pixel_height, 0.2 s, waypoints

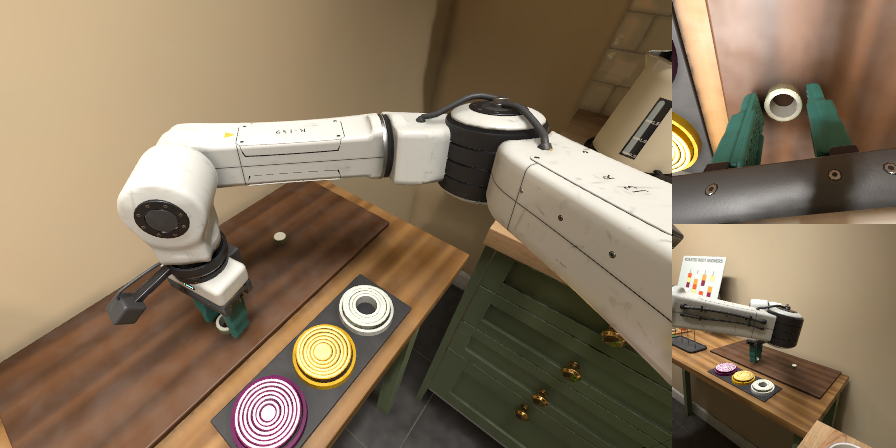R -158 424 251, 0 100 0, -88 0 48, 40. Base. Camera 460, 0 69 72, 100 0 0

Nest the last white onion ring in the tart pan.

R225317035500500500488 B500500500
